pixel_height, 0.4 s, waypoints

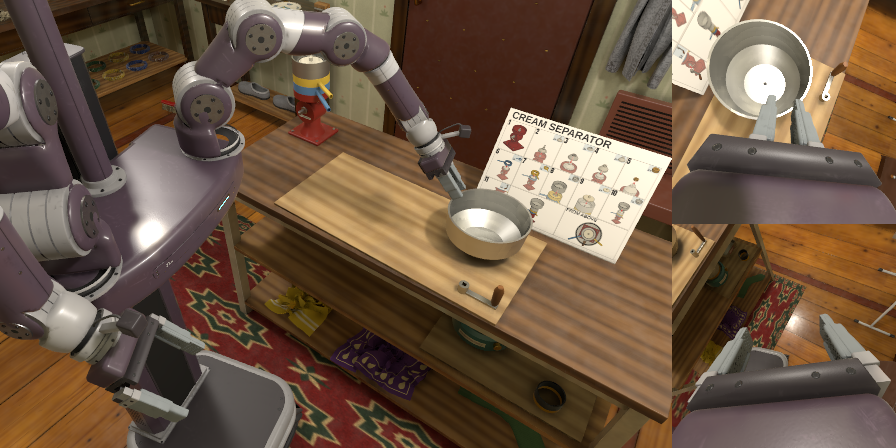R -210 624 349, 68 73 -1, -1 0 -100, 94. L 310 726 919, 57 78 -24, -40 1 -92, 24. Base. Camera 933, 1 68 74, 100 -1 0

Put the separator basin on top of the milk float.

R184377309 L480230147502521504500 B500500500
